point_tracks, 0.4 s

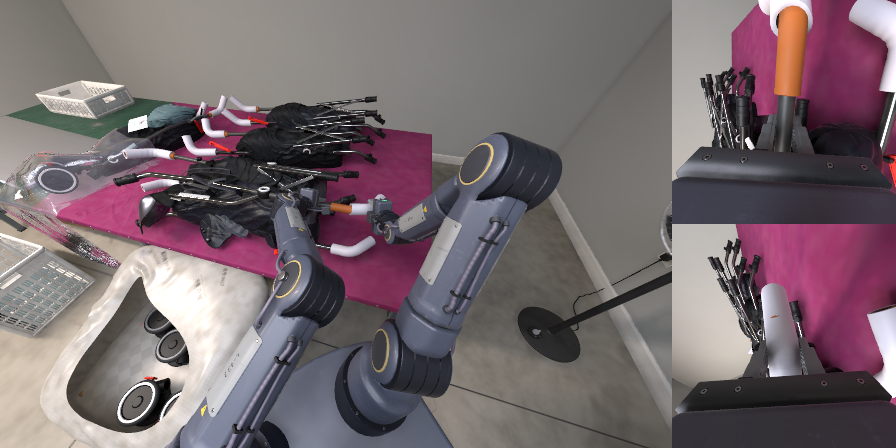R 127 -57 809, -21 -36 91, -1 93 36, 39. L -52 -73 815, 39 -15 91, -15 96 22, 19. Camera 1506, 0 -67 -74
0: (383.5, 218.3, 0.700)
1: (370.7, 199.1, 0.798)
2: (369.5, 214.8, 0.820)
10: (303.6, 205.5, 0.707)
11: (320.0, 208.3, 0.820)
12: (321.5, 197.7, 0.811)

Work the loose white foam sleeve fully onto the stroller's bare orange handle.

0: (382.7, 216.9, 0.687)
1: (369.3, 202.5, 0.794)
2: (369.0, 213.8, 0.806)
10: (304.4, 203.9, 0.716)
11: (320.6, 205.3, 0.828)
12: (321.8, 197.3, 0.821)
